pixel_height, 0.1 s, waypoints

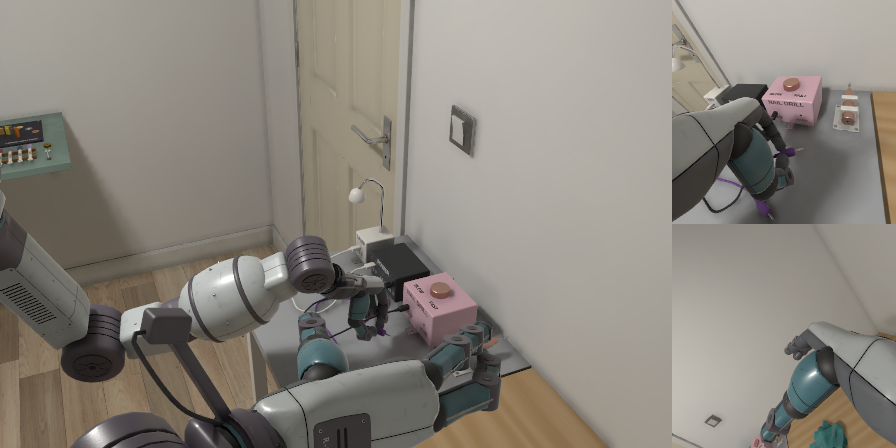R 43 383 452, 21 26 94, 98 -2 -21, 119, tips 21 -14 152, 30 130 154, 6 130 155. L 70 933 1117, 24 96 -16, -49 -2 -87, 0, tips 24 -43 132, 27 -71 135, 9 -55 79. Base. Camera 994, -1 51 86, 100 1 0

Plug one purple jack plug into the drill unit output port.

R392335612500500500500t500500500 L378333056502448501499t501489495i502511494m500500500 B500500500
